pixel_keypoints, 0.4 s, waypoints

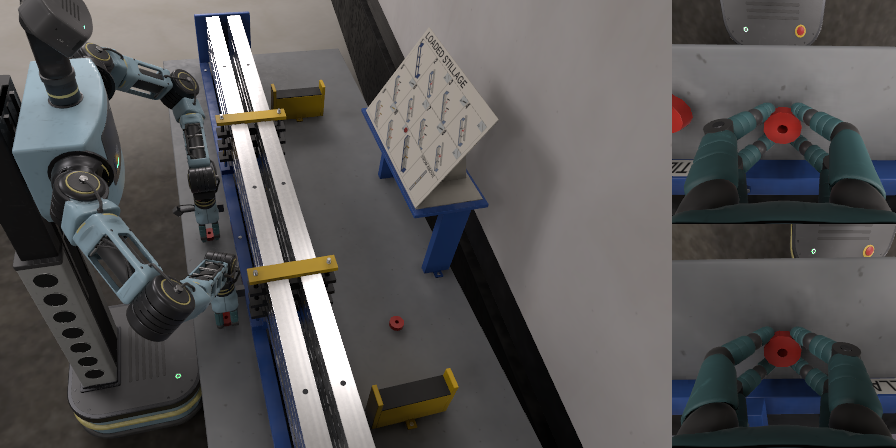R -289 246 1437, -8 67 74, -26 -73 63, 15, tips 19 -17 130, 19 14 130, -19 14 130, -19 -16 130. L -378 28 1628, -8 67 74, -26 -73 63, 15, tips 19 14 130, 19 -17 130, -19 -16 130, -19 13 130. Base. Camera 1265, 8 -67 -74

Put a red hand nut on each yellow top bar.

R386586480390632484388622478t499507497i500487495m500489495r500511496 L369457482372496480373504485t500491497i500514495m500514495r500488495 B500500500
